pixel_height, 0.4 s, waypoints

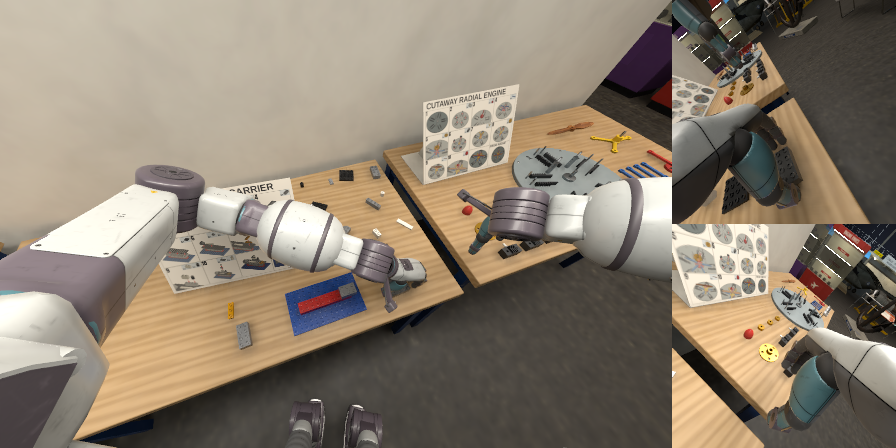R 413 559 343, 1 100 0, 83 -1 56, 75, tips 22 10 153, 30 106 154, 6 106 154. L 197 702 263, 0 100 0, -93 0 -36, 75, tips 21 -10 153, 30 -105 155, 6 -106 154. Base. Camera 734, 0 81 58, 100 0 0

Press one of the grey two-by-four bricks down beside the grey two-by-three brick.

R493228182500465501501t500500500i500500500m500499500 L399287023500498500487t500493500i500508500m500508500 B500500500
